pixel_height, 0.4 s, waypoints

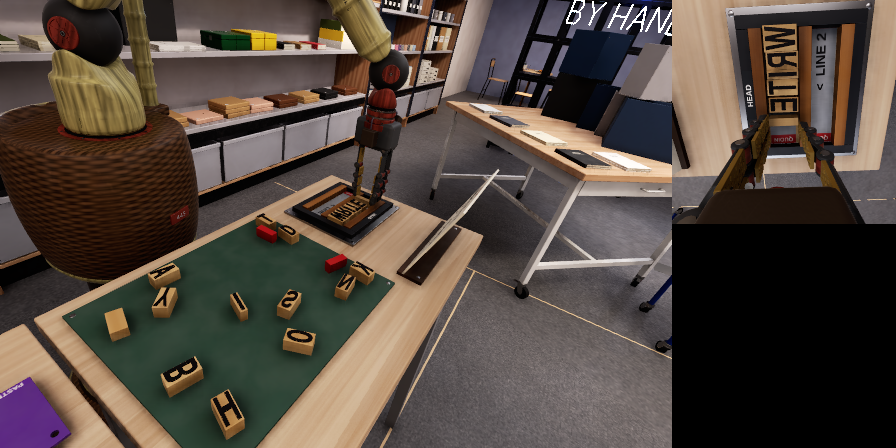R 120 368 751, 0 100 0, -82 0 57, 41. Base. Camera 411, 6 53 84, 99 -12 0

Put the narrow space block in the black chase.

R365193036500500500498 B500500500
